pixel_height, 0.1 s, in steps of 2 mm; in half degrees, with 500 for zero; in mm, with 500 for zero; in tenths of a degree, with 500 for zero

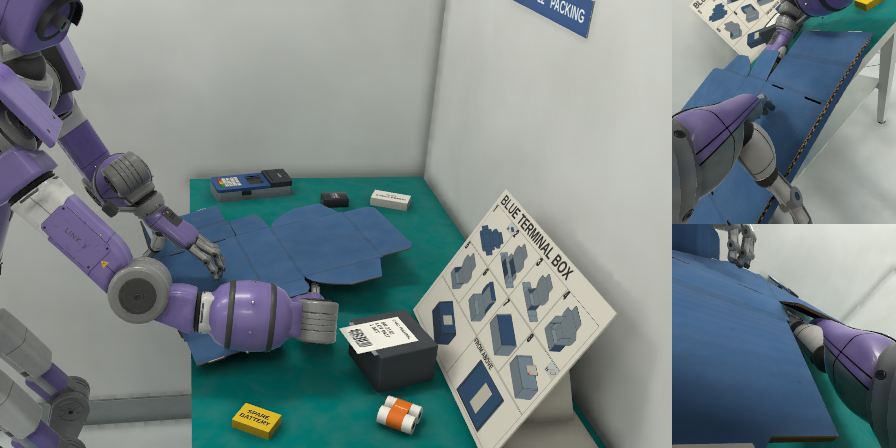R -18 857 1235, -4 93 37, -9 -37 92, 28, tips 55 104 74, 26 140 101, 4 153 102, -18 145 98. L -266 790 1317, -2 100 0, -99 -2 17, 96, tips 15 36 106, 21 -129 107, 4 -130 108, -13 -131 104. Base. Camera 1646, 3 45 89, 100 -6 0

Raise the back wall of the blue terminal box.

R298328399500500500501t500500500i500503496m500500500r500500500 L176274428m500500501r500501501 B500500500
